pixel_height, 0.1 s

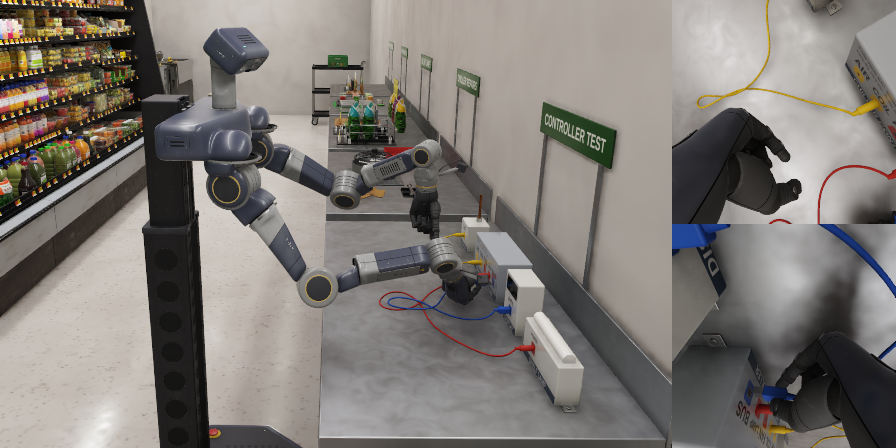R 382 660 1594, 66 8 75, -16 99 4, 1, tips 13 35 124, 16 58 125, 7 45 62, -10 43 56, -22 42 51. L 282 579 1733, 13 83 -53, 8 -55 -83, 11, tips 15 -28 125, 15 -65 126, 7 -44 74, -10 -41 66, -21 -39 60. Base. Camera 706, 0 30 95, 100 -1 0

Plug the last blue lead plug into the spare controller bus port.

R480283046501500501499t502510496i502490497m500500500r500500500l501499500 L434236126500500500501t500500500i500500500m500500500r500500500l500500500 B500500500
